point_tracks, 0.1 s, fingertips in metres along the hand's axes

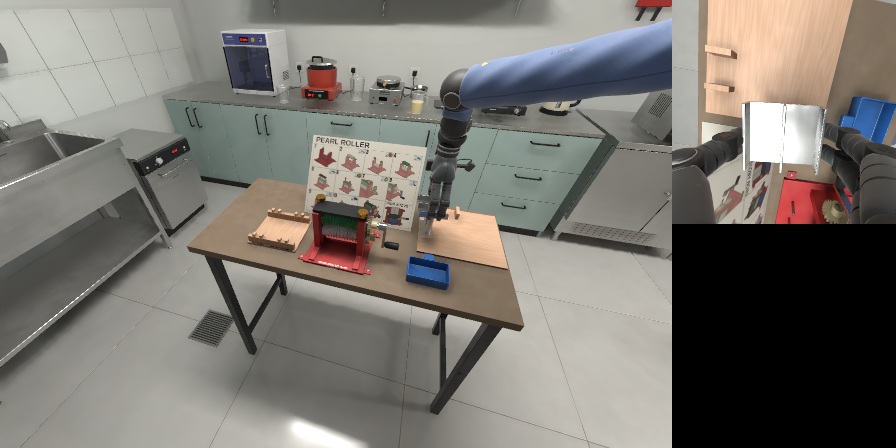R 319 -66 879, 0 77 64, -19 63 -76, 94, tips 0 -60 177, 15 56 178, -15 56 178. Base. Head 2 39. Camera 648, 0 -77 -63
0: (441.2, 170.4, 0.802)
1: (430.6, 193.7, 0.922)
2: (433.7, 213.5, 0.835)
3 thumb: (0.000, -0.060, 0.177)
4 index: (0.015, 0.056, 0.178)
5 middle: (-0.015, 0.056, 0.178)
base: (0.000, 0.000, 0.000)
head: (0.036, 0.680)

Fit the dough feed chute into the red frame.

0: (435.5, 171.7, 0.771)
1: (422.2, 196.7, 0.886)
2: (431.3, 215.0, 0.810)
3 thumb: (0.000, -0.041, 0.176)
4 index: (0.015, 0.040, 0.177)
5 middle: (-0.015, 0.040, 0.177)
